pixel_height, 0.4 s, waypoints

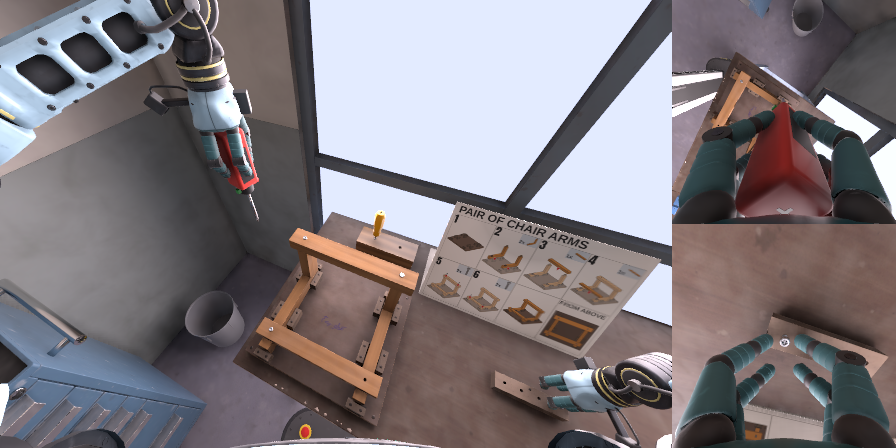R 503 667 65, 0 100 0, -100 0 9, 21, tips 19 -19 131, 19 19 131, -19 18 131, -19 -18 131. L -180 258 369, -1 100 0, -16 0 99, 17, tips 19 16 130, 19 -17 130, -19 -18 130, -19 18 130. Base. Head 0 49. Camera 706, 0 75 66, 100 0 0

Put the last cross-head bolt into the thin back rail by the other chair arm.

R557396039500500499484t500510500i500492500m500493500r500507501 L236163449500500500485t498471484i505543466m505543469r505456467 B500500500 E501500
